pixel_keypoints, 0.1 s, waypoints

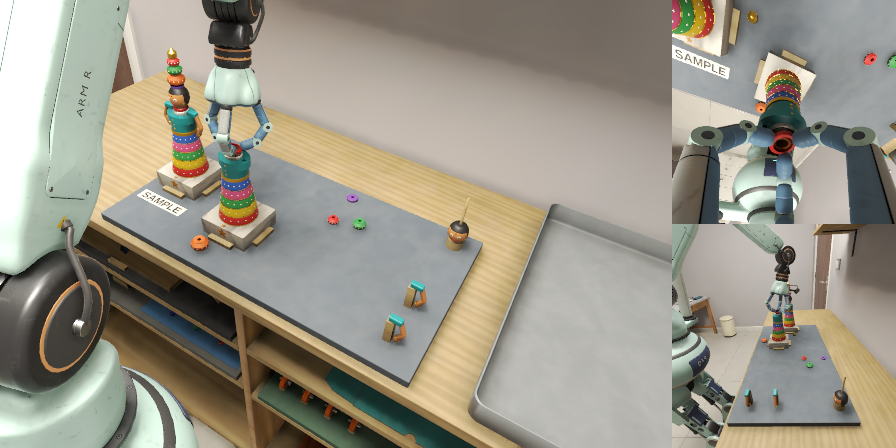R -182 -131 843, -9 87 49, 80 36 -48, 23, tips 0 -20 131, 16 10 131, -17 10 131. Base. Camera 678, 7 -74 -67

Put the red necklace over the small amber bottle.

R395289496393387496403393504t500504498i492497495m509496494 B500499500
